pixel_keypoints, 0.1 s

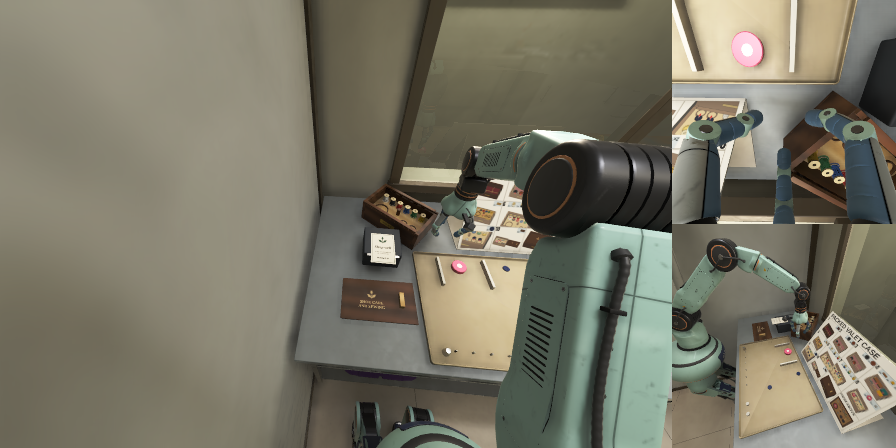R 361 16 738, 1 66 75, -82 -42 38, 56, tips 0 -36 146, 31 18 147, -31 18 147. Base. Camera 665, 0 -66 -75

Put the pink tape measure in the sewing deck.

R631481482624528482605512485t500500500i500500500m500500500 B500500500
